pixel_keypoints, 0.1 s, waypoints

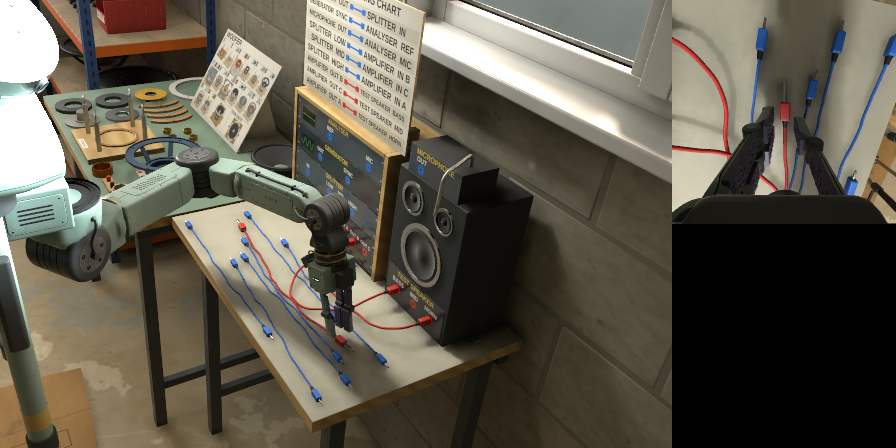R 2 207 1407, 8 92 38, -74 31 -59, 24. Base. Camera 954, 7 -85 -52

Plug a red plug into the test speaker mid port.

R495574502508645502492658503 B500500500
